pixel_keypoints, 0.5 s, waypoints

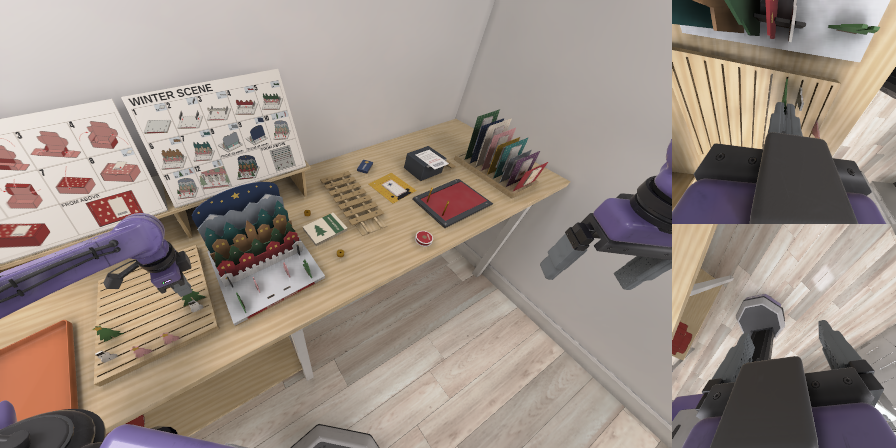R 372 71 397, 0 67 74, 99 12 -11, 94. L -380 162 674, -1 67 74, 49 65 -58, 3. Base. Camera 701, 0 -67 -74

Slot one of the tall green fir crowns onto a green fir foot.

R823486499 L353507436373561447371554441 B500500500
